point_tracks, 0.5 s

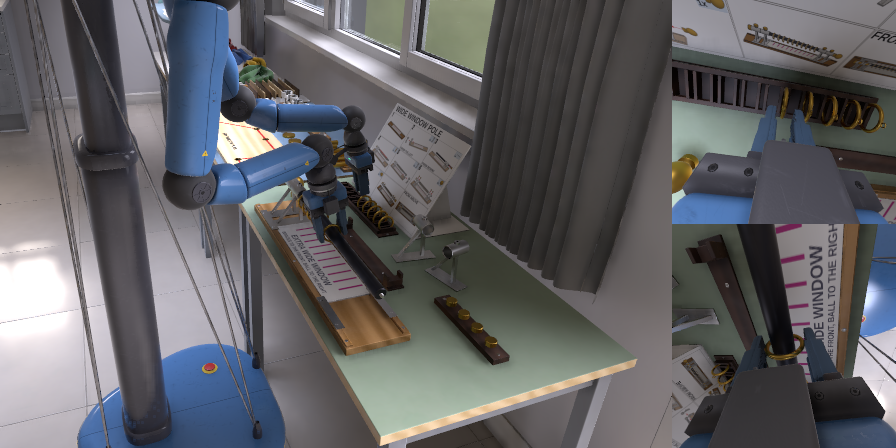R -11 21 1411, 15 83 54, -91 33 -25, 50. L 79 -106 1723, 15 84 53, 38 44 -81, 22. Base. Camera 781, 4 -88 -46
0: (322.9, 189.3, 1.345)
1: (343.7, 226.7, 1.420)
2: (317.5, 236.2, 1.402)
10: (356.1, 151.4, 1.660)
11: (364.3, 190.4, 1.707)
12: (358.5, 185.0, 1.740)
base: (0.000, 0.000, 0.000)

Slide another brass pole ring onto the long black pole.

0: (316.0, 180.5, 1.385)
1: (335.2, 217.6, 1.459)
2: (311.8, 225.9, 1.443)
10: (357.4, 159.9, 1.675)
11: (365.4, 198.4, 1.721)
12: (359.7, 192.7, 1.755)
